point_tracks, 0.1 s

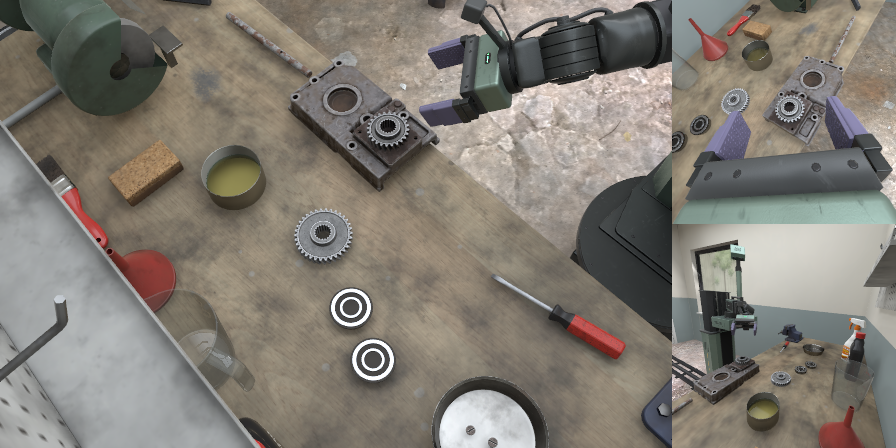R 144 -197 912, -83 10 55, 18 -88 43, 94. Camera 919, -9 -45 -89
0: (518.6, 64.4, 0.846)
1: (431.2, 116.9, 0.887)
2: (440.0, 54.0, 0.937)

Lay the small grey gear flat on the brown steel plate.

done
